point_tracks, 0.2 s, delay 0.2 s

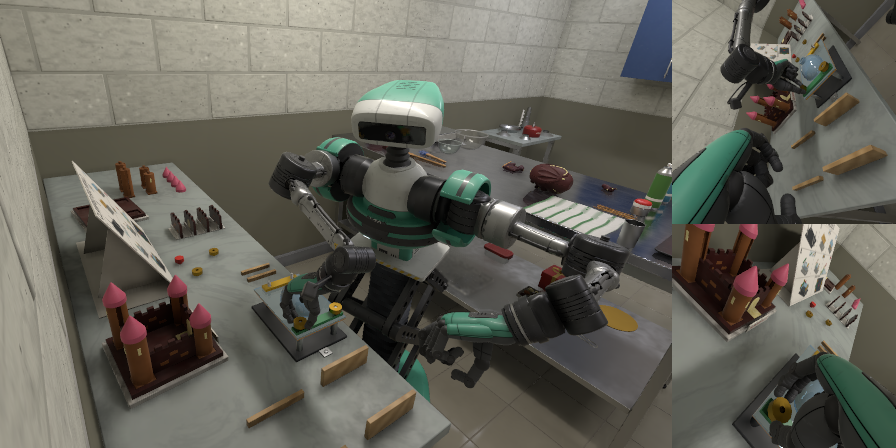R -77 208 835, -9 89 45, -80 -33 50, 26, tips 12 28 124, 24 67 125, 6 70 125, -10 43 56, -22 41 51. L 164 234 611, -41 89 19, 79 45 -41, 16, tips 17 -26 107, 17 -69 108, 6 -44 74, -10 -40 66, -21 -39 60. Base. Camera 658, 7 -89 -45
0: (302.3, 273.4, 0.781)
1: (307.4, 324.6, 0.823)
2: (291.6, 314.8, 0.846)
3: (0.012, 0.028, 0.124)
4: (0.024, 0.067, 0.125)
5: (0.006, 0.070, 0.125)
6: (-0.010, 0.043, 0.056)
7: (-0.022, 0.041, 0.051)
10: (475.5, 306.9, 0.588)
11: (449.3, 378.6, 0.603)
12: (428.9, 364.8, 0.618)
13: (0.017, -0.026, 0.107)
14: (0.017, -0.069, 0.108)
15: (0.006, -0.044, 0.074)
16: (-0.010, -0.040, 0.066)
17: (-0.021, -0.039, 0.060)
base: (0.000, 0.000, 0.000)

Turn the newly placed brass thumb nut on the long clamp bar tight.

0: (301.7, 273.5, 0.783)
1: (311.8, 320.1, 0.838)
2: (287.1, 319.3, 0.835)
3: (0.013, 0.023, 0.124)
4: (0.024, 0.070, 0.125)
5: (0.006, 0.073, 0.125)
6: (-0.010, 0.042, 0.058)
7: (-0.021, 0.041, 0.052)
10: (475.3, 307.0, 0.588)
11: (449.2, 378.6, 0.603)
12: (428.8, 364.9, 0.618)
13: (0.017, -0.025, 0.107)
17: (-0.021, -0.039, 0.059)
